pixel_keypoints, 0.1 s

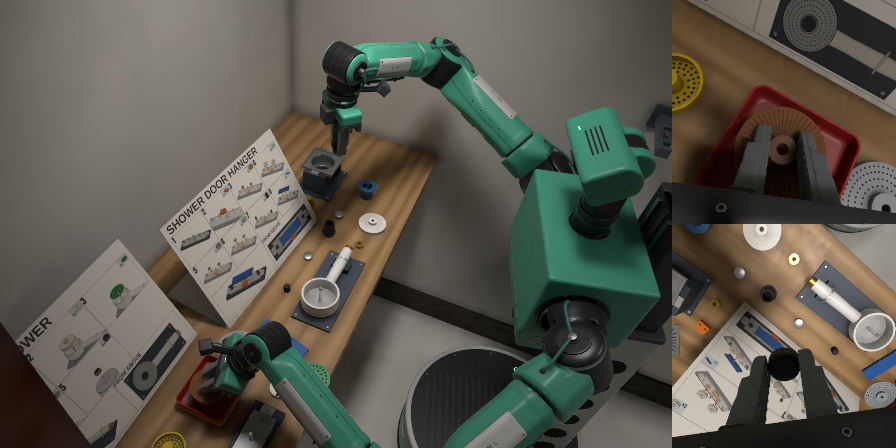R 7 -180 1217, -6 69 73, 40 68 -61, 25. L -267 323 1102, -67 48 56, 5 -73 68, 22. Camera 1100, 5 -69 -72

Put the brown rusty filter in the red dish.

R505315500500378494504385506 L405703504374725497372738511
